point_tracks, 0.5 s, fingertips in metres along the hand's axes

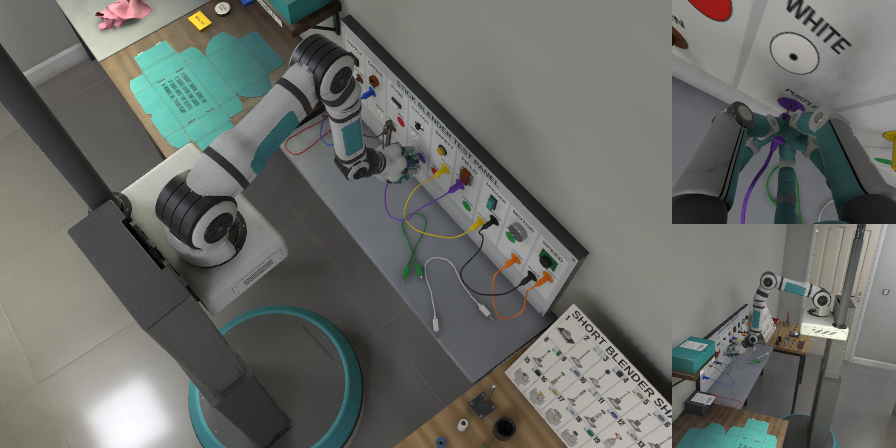R 207 -167 1809, 67 -6 74, 34 91 -23, 6, tips 0 -10 140, 6 -2 138, 5 7 139, -4 13 142, -12 -10 142. Base. Camera 1692, -7 -45 -89
0: (383.9, 161.7, 1.720)
1: (409.1, 157.9, 1.812)
2: (412.5, 166.1, 1.806)
3 thumb: (0.000, -0.010, 0.140)
4 index: (0.006, -0.002, 0.138)
5 middle: (0.005, 0.007, 0.139)
6 ring: (-0.004, 0.013, 0.142)
7 little: (-0.012, -0.010, 0.142)
base: (0.000, 0.000, 0.000)

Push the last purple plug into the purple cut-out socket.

0: (389.0, 158.2, 1.723)
1: (412.8, 151.6, 1.817)
2: (418.6, 165.6, 1.807)
3 thumb: (0.000, 0.011, 0.122)
4 index: (-0.022, 0.007, 0.110)
5 middle: (-0.014, -0.020, 0.107)
6 ring: (0.014, -0.019, 0.106)
7 little: (0.022, 0.010, 0.105)
